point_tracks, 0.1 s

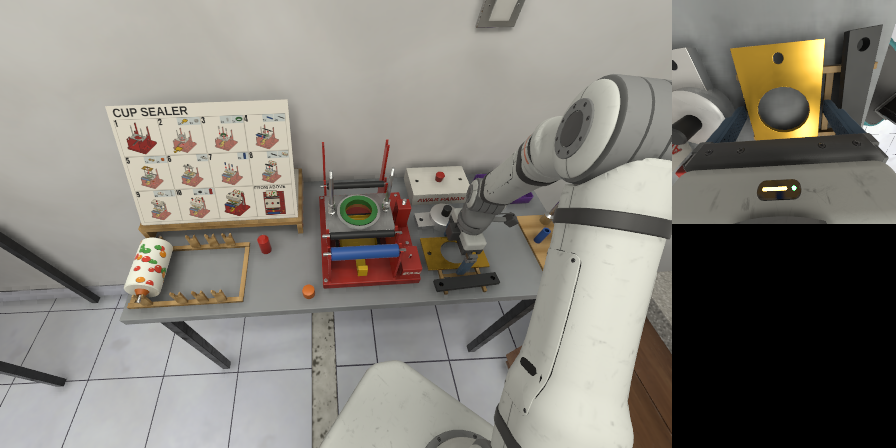R 322 73 836, 0 59 81, 6 81 -59, 110. Base. Head 36 53. Camera 736, 0 -60 -80
0: (469.2, 224.0, 0.739)
1: (447.0, 230.4, 0.874)
2: (461.0, 271.6, 0.797)
base: (0.000, 0.000, 0.000)
head: (0.633, 0.933)

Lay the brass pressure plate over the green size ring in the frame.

0: (468.7, 224.9, 0.741)
1: (446.7, 231.0, 0.876)
2: (460.6, 272.2, 0.800)
